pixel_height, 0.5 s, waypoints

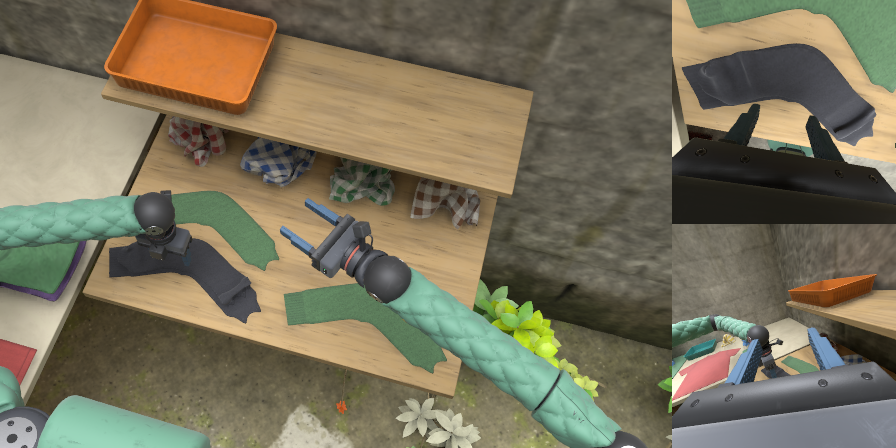R -64 1304 694, -80 0 60, 60 0 80, 65. L -369 1617 762, 0 100 0, 96 0 -26, 65. Base. Camera 1705, 0 89 46, 100 -1 0

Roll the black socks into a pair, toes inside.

R298218400 L224278080500550501500 B500500500
